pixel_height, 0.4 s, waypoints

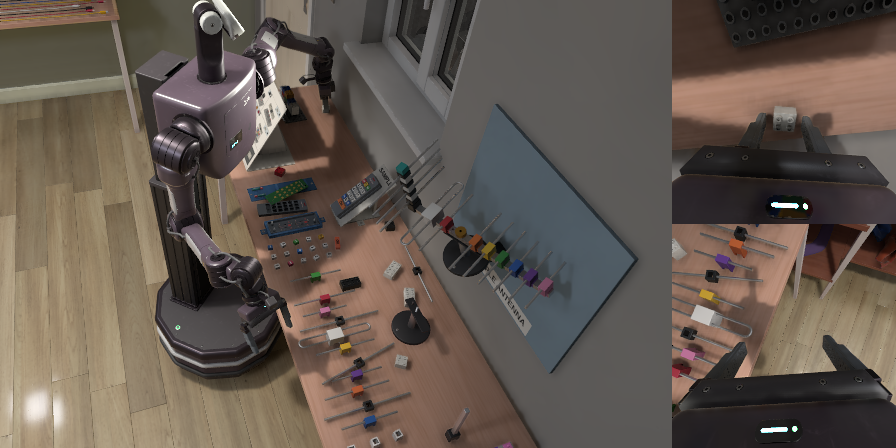R -56 1339 823, 34 88 -34, -71 0 -71, 110. L 82 1421 2023, 14 99 1, -12 0 99, 50. Base. Camera 1448, 6 73 68, 100 -9 0

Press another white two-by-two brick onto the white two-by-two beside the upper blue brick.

R271335109 L325106023500500500470
